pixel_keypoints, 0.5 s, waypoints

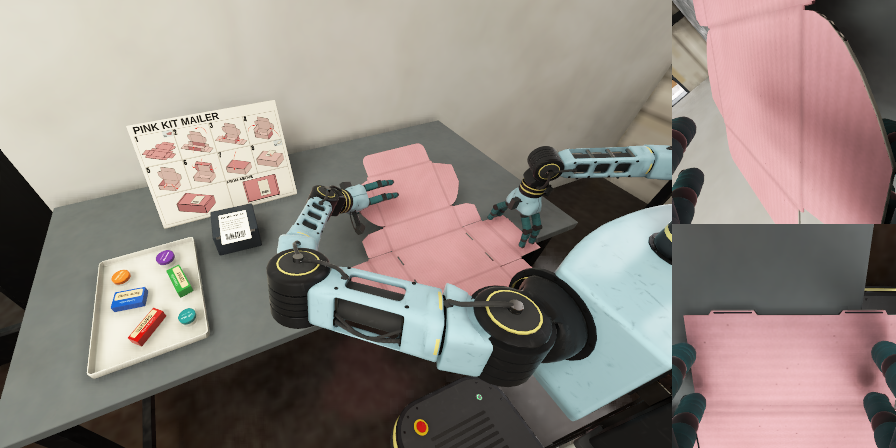R 513 10 952, -1 72 70, 40 64 -65, 107, tips 18 -62 131, 19 62 131, -19 62 131, -19 -61 131. L 108 -75 918, 65 -13 75, -69 31 65, 107, tips 19 62 131, 19 -62 131, -19 -62 131, -19 62 131. Base. Camera 701, 0 -71 -70

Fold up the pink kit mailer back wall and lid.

R687464515656492510686530517t500500500i500500500m500500500r500500500 L511464500520472503556445497t500500500i500500500m500500500r500500500 B500500500
